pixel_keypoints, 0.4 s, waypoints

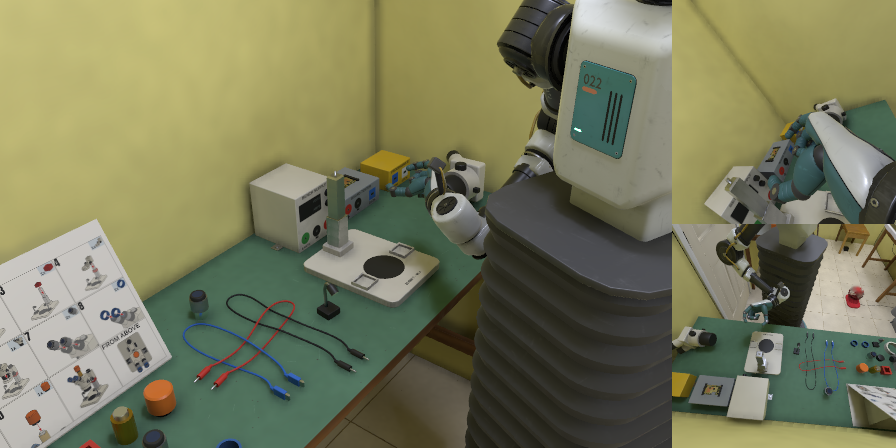R 136 -100 1380, -74 -10 67, 60 -55 58, 42, tips 15 7 118, 15 86 119, 6 43 74, -10 41 66, -21 39 59. Base. Camera 1570, -4 -86 -51

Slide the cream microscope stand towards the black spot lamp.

R562500563510510557528491562t500501499i500499500m500500500r500500500l500500499 B500500500
